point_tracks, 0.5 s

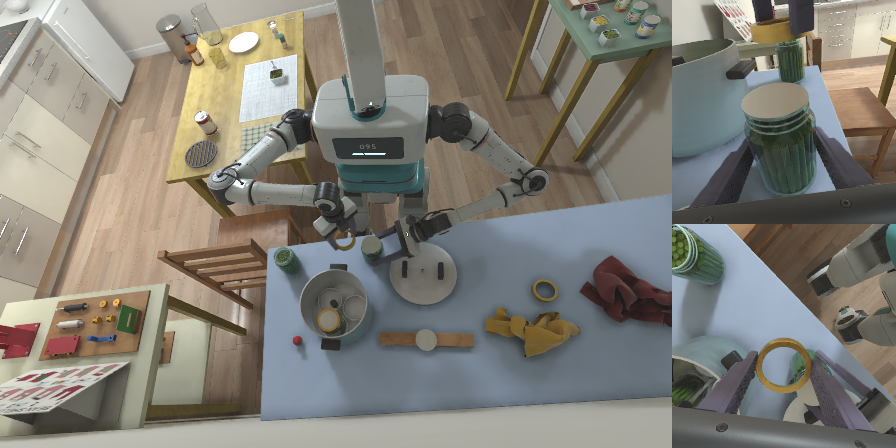R 26 47 1098, 19 46 87, 76 -63 17, 71. L 129 101 1193, -81 40 44, -16 -86 48, 77. Base. Camera 1161, -19 -46 -87
0: (336.0, 220.2, 0.994)
1: (332.4, 246.2, 1.090)
2: (353.1, 228.5, 1.105)
10: (400.9, 238.7, 1.141)
11: (368.1, 239.4, 1.217)
12: (373.9, 263.8, 1.170)
base: (0.000, 0.000, 0.000)

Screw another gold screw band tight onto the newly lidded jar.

0: (364.0, 220.9, 0.996)
1: (360.9, 247.0, 1.090)
2: (376.0, 228.9, 1.110)
10: (401.0, 238.5, 1.140)
11: (368.4, 240.4, 1.213)
12: (373.7, 262.3, 1.172)
